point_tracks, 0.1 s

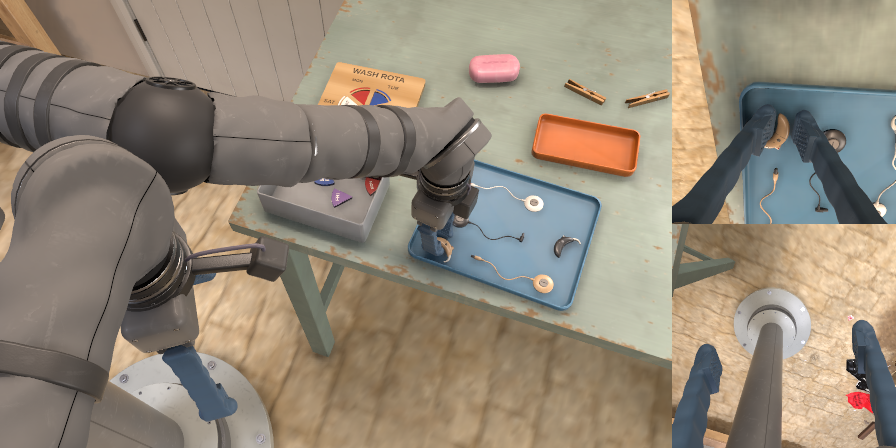R -125 110 592, 10 48 87, 24 84 -49, 124. L 156 21 934, 10 48 87, 51 -77 37, 17. Camera 858, -10 -48 -87
0: (163.7, 289.1, 0.488)
1: (196.4, 271.4, 0.627)
2: (216.5, 410.1, 0.557)
10: (441.0, 195.6, 0.830)
11: (442.1, 227.0, 0.941)
12: (431.2, 246.0, 0.927)

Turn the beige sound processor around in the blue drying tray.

10: (440.7, 197.1, 0.834)
11: (440.6, 230.5, 0.943)
12: (432.4, 244.8, 0.933)
